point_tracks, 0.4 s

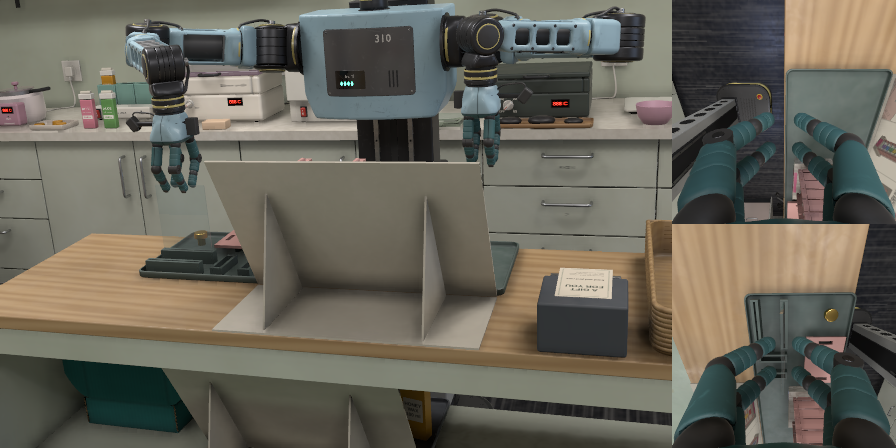R -295 -78 1627, 7 95 30, 30 -31 90, 16, tips 19 -16 131, 19 16 131, -19 16 131, -19 -17 131. L 270 -124 1598, 7 95 30, -31 31 -90, 19, tips 19 18 131, 19 -18 131, -19 -17 131, -19 17 131. Base. Camera 555, -7 -95 -30
0: (169.6, 118.5, 1.591)
1: (173.3, 184.1, 1.611)
2: (182.4, 179.0, 1.644)
3: (0.019, -0.016, 0.131)
4: (0.019, 0.016, 0.131)
5: (-0.019, 0.016, 0.131)
6: (-0.019, -0.017, 0.131)
10: (480.0, 90.9, 1.562)
11: (479.8, 158.3, 1.580)
12: (483.1, 153.3, 1.616)
13: (0.019, 0.018, 0.131)
14: (0.019, -0.018, 0.131)
15: (-0.019, -0.017, 0.131)
16: (-0.019, 0.017, 0.131)
base: (0.000, 0.000, 0.000)

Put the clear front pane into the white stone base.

0: (170.0, 120.4, 1.592)
1: (173.7, 186.0, 1.612)
2: (182.7, 180.9, 1.644)
3: (0.019, -0.017, 0.131)
5: (-0.019, 0.017, 0.131)
6: (-0.019, -0.017, 0.130)
10: (480.0, 90.9, 1.562)
11: (479.8, 158.3, 1.580)
12: (483.1, 153.2, 1.616)
